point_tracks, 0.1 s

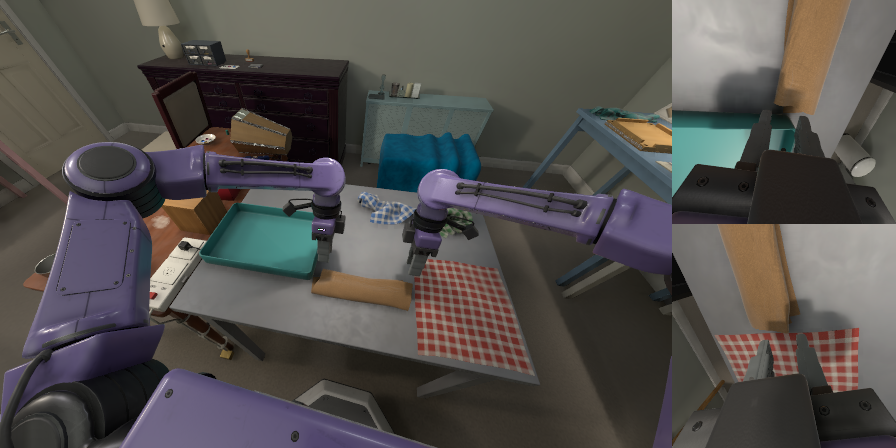R 200 106 572, -5 83 55, 16 -54 83, 29. L -29 76 599, -4 83 55, -16 54 -83, 30. Base. Camera 590, 0 -66 -75
0: (425.8, 225.7, 0.506)
1: (414.4, 271.5, 0.552)
2: (412.0, 258.2, 0.593)
10: (325.2, 213.0, 0.533)
11: (322.3, 257.7, 0.578)
12: (326.1, 245.8, 0.619)
base: (0.000, 0.000, 0.000)

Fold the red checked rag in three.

0: (429.8, 227.4, 0.500)
1: (417.5, 273.3, 0.547)
2: (415.1, 259.7, 0.587)
10: (328.5, 214.5, 0.527)
11: (325.3, 259.4, 0.573)
12: (328.9, 247.1, 0.614)
